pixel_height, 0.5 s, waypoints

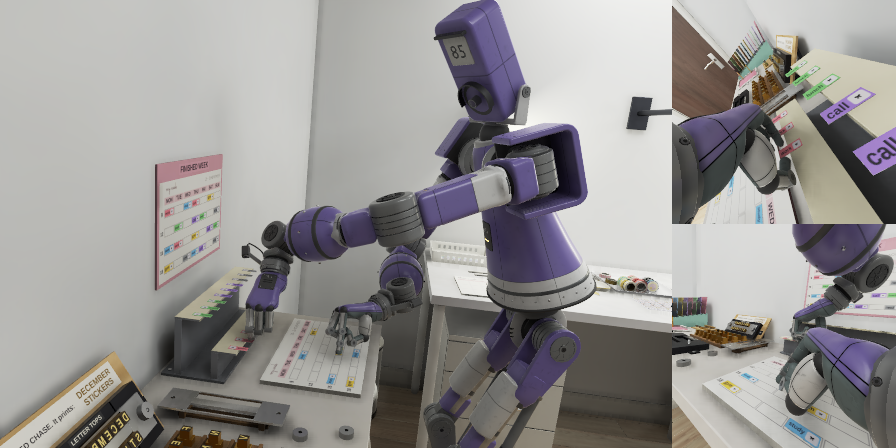R 46 481 988, -32 72 -62, -86 -49 -13, 0, tips 21 44 80, 18 47 124, 6 43 74, -10 40 66. L -132 462 976, -1 100 -5, 13 5 99, 10, tips 17 -29 106, 18 -65 108, 6 -44 74, -10 -40 66. Base. Camera 519, 2 21 98, 100 -8 0

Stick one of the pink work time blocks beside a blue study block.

R339348038t500500500i500501500m500500500r500500500 L256337056500500500494t500499500i501509500m500500500r500500500 B500500500
